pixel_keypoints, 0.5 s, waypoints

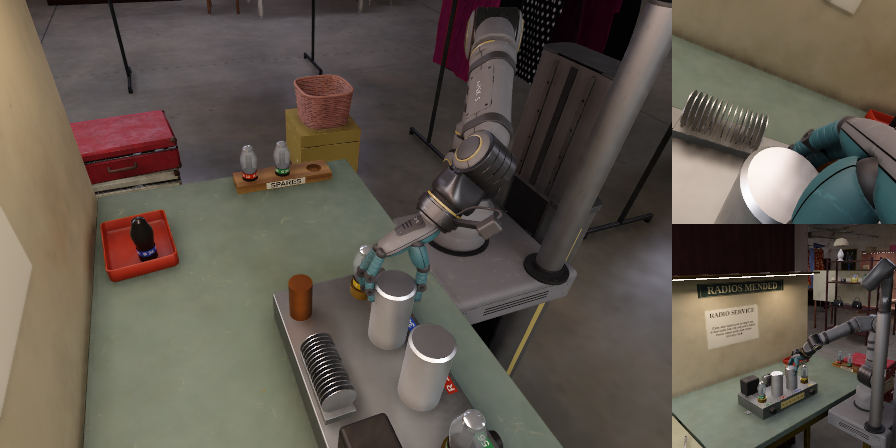R 83 98 632, -3 94 33, -100 -2 -3, 51, tips 13 8 105, 18 72 105, 3 72 105. Base. Camera 618, 4 -78 -62

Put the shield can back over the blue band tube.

R563495517575612517536611518t503540488i499472494m501486497 B500500500
